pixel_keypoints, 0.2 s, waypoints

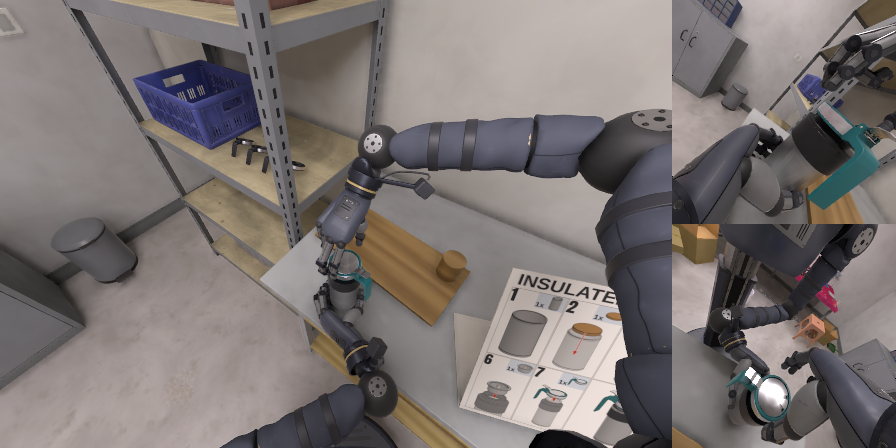R 19 66 522, 0 67 74, -63 57 -52, 83, tips 15 -2 124, 24 95 126, 6 96 126, -10 41 65, -21 40 59. L 19 160 619, 23 -58 78, 97 18 -15, 63, tips 15 -9 124, 21 -87 125, 4 -87 125, -12 -86 121, -27 -82 109. Camera 616, 0 -67 -74

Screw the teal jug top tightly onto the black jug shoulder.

R510477481521515493493570475t500499500m500500500r500499501l500500500 L488661507520604498493590504t503453486i499527496m501516497r500507500l500500500
